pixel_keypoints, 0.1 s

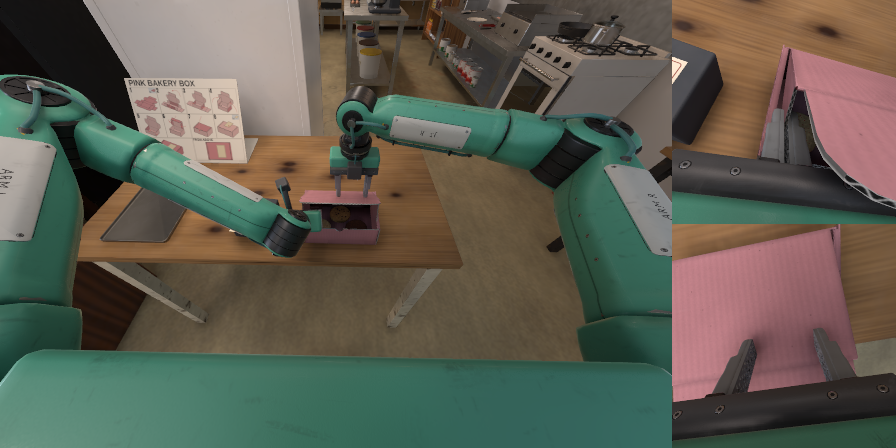R 43 -86 594, 0 62 78, 100 2 -2, 60. L -88 -28 629, 2 -22 98, 100 -5 -3, 2. Base. Camera 578, 0 -62 -78

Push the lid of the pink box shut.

R518394502500452502530453502 L460498501470484501465484501 B500500500
